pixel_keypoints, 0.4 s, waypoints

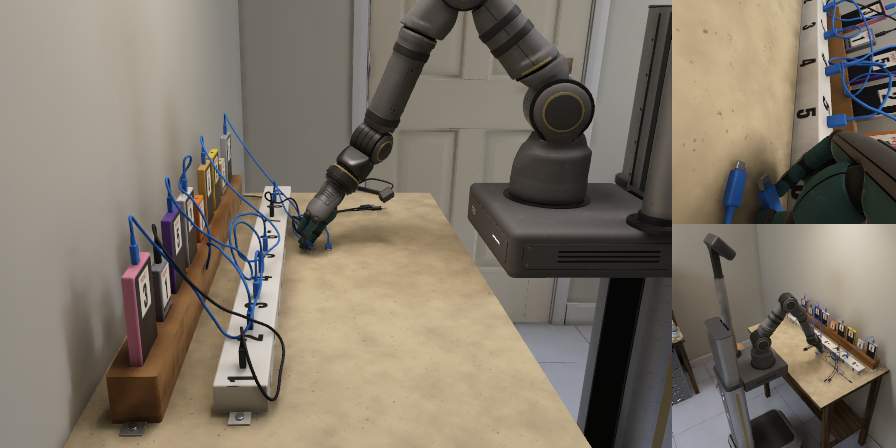R -52 32 1161, -36 77 52, -56 27 -79, 6, tips 12 26 104, 13 53 105, 6 37 56. Base. Camera 1243, 1 -95 -33

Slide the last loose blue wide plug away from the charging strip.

R507461450486539450480544454t500503499i500496499m500500500 B500500500
